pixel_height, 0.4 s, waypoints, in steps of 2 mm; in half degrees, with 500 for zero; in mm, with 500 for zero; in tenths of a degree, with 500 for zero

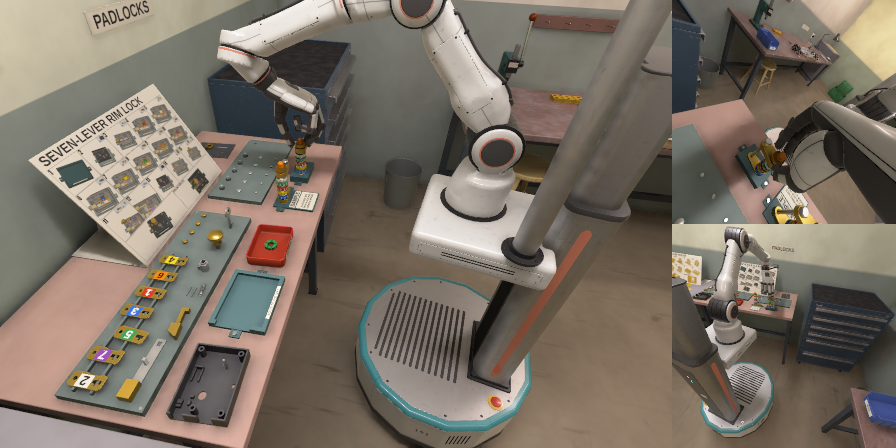R -92 491 951, 3 100 0, 96 -3 28, 28, tips 21 42 176, 34 91 178, 9 91 178, -14 57 88, -31 56 79. Base. Camera 1443, 2 65 76, 100 -3 0

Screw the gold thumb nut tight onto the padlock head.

R299138476501409500501t500500500i500500500m500500500r500500505l500500504 B500500500
